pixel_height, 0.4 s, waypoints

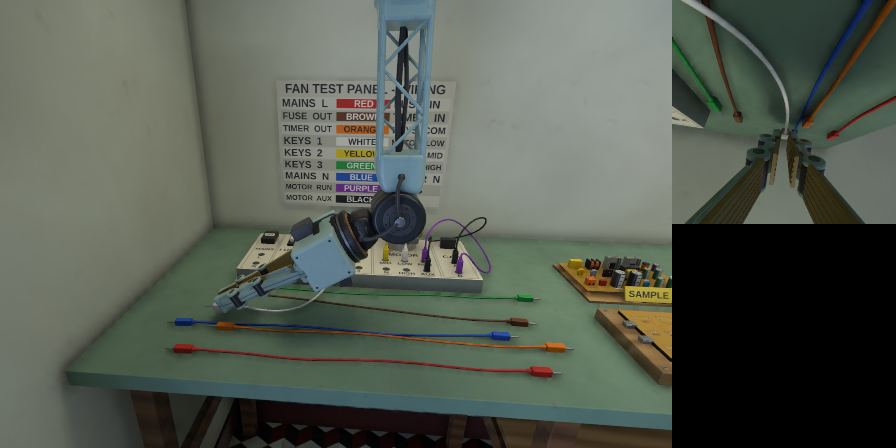R -191 369 572, -86 50 3, -3 1 -100, 11. Base. Camera 416, 0 36 93, 100 -1 0

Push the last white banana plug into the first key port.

R266219192541480473489 B500500500
